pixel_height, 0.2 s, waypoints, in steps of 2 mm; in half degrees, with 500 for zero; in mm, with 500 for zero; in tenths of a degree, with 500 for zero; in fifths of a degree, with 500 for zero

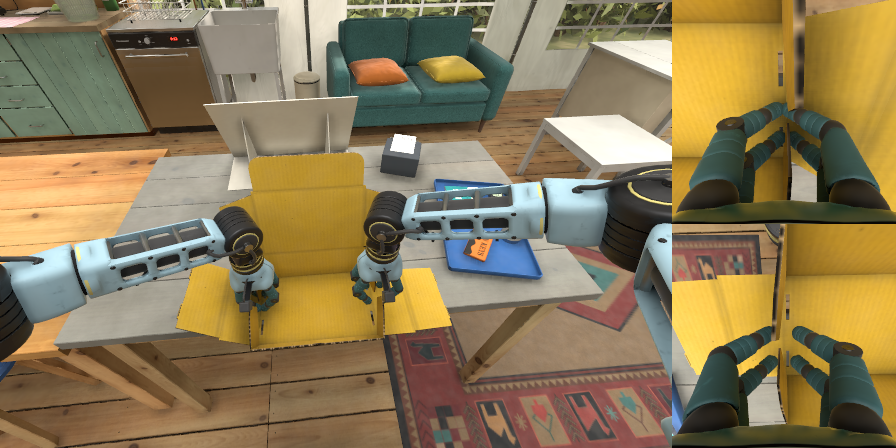R 83 555 336, 0 100 0, -100 0 -8, 16, tips 19 -15 131, 19 16 131, -19 15 130, -19 -15 131. L -166 587 334, 0 100 0, -100 0 -8, 0, tips 19 5 131, 19 -8 131, -19 -5 131, -19 10 131. Base. Head -6 46. Camera 1390, 0 72 69, 100 0 0

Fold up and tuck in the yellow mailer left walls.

R373290418500500500499t500500500i500500500m500501500r500499500 L260299401500500500500t500498498i500504498m500504498r500495498 B500500500
